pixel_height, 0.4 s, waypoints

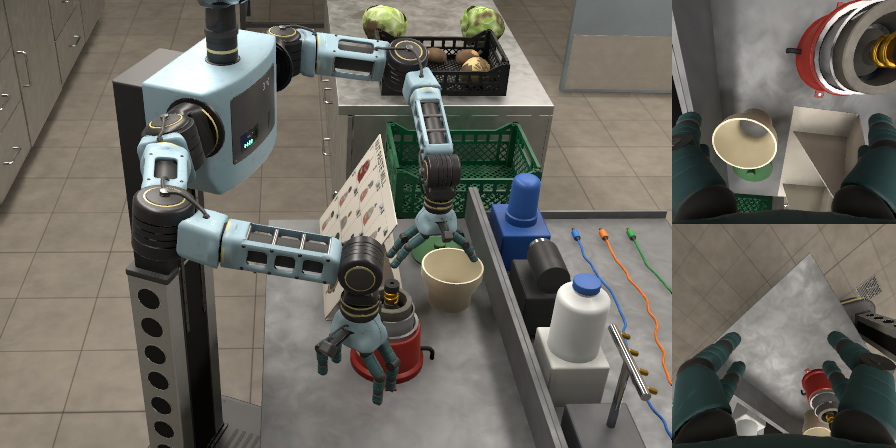R 56 974 1039, 0 100 0, -80 0 59, 90, tips 18 -53 131, 19 53 131, -19 53 131, -19 -53 131. L 234 1092 1531, 0 100 0, -99 0 -17, 112, tips 19 88 117, 19 -87 118, -19 -88 117, -19 88 117. Base. Camera 1292, 1 55 84, 100 -2 0

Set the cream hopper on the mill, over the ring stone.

R356375319500500500499t500500500i500500500m500500500r500499500 L449253151500418499500t500500500i500498498m500500500r500500500 B500500500
